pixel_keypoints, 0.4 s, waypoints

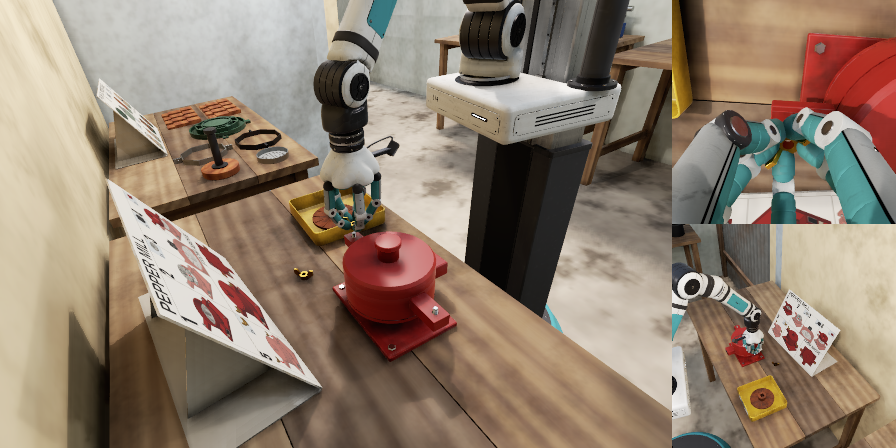R 35 -8 725, 10 83 54, -38 54 -76, 14, tips 0 -10 145, 12 -4 147, 11 14 146, -10 13 146, -11 -4 147. Camera 517, -10 -83 -54

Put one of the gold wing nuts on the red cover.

R512415507519494500515503514t500510494i482507488m489485490r511486490l518504489
